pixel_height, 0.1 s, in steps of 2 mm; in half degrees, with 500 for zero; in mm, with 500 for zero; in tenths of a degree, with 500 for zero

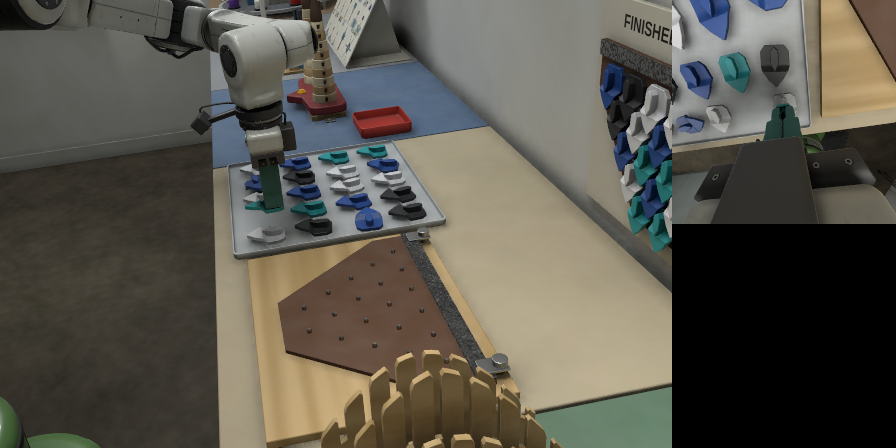R -142 459 939, 0 100 1, 17 0 -98, 6. Base. Camera 1334, -5 48 88, 100 10 0

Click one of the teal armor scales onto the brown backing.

R278210441500500500494 B500500500
